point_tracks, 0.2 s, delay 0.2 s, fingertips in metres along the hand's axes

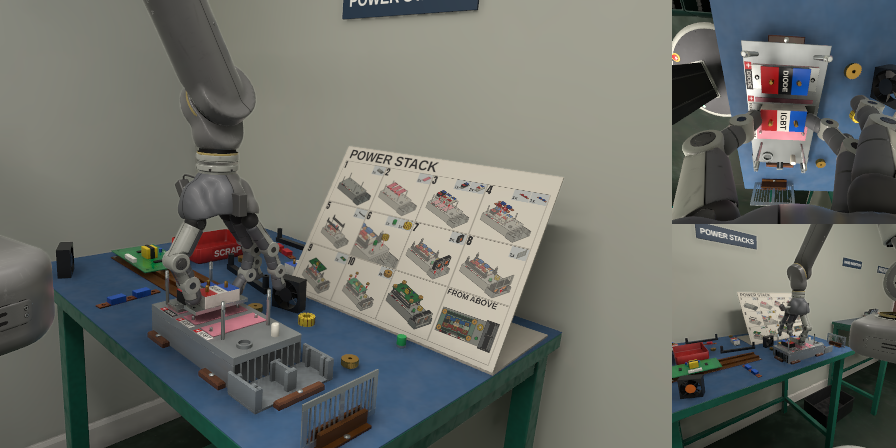R -181 94 820, -5 97 23, 71 -12 69, 55, tips 0 -41 176, 30 95 176, 0 37 178, -30 95 176. Base. Camera 391, 6 -97 -24
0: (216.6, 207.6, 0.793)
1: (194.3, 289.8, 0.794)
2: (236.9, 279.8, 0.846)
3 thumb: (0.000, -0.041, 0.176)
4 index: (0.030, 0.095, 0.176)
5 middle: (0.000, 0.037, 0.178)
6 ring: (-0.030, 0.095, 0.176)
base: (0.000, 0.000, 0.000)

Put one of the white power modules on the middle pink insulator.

0: (217.2, 210.0, 0.793)
1: (198.7, 290.9, 0.800)
2: (233.0, 282.7, 0.842)
3 thumb: (0.000, -0.026, 0.173)
5 middle: (0.000, 0.014, 0.172)
6 ring: (-0.030, 0.095, 0.175)
